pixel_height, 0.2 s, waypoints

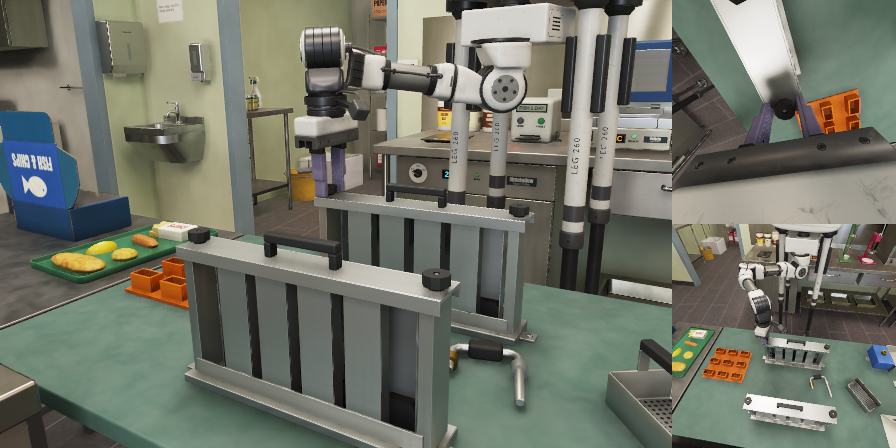R -15 191 913, 2 100 3, -63 4 -78, 34. Base. Camera 387, -1 27 96, 100 3 0

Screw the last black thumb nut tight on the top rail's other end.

R329186196500443499500 B500500500
